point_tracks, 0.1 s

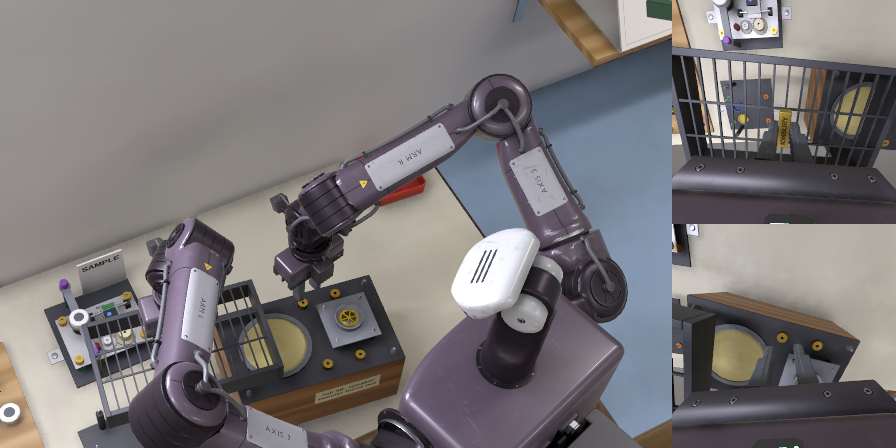R -49 107 1883, -6 58 82, 76 -50 41, 25. L -243 183 1760, -6 58 82, 94 -24 24, 14. Base. Camera 1802, 7 -57 -82
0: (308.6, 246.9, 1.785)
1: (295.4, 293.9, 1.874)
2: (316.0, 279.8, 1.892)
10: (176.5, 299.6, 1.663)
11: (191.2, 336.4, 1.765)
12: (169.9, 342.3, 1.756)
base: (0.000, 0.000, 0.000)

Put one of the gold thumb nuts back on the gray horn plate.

0: (306.3, 247.5, 1.790)
1: (293.0, 294.1, 1.878)
2: (313.1, 279.6, 1.897)
10: (176.9, 299.2, 1.661)
11: (187.0, 337.3, 1.761)
12: (174.6, 340.7, 1.756)
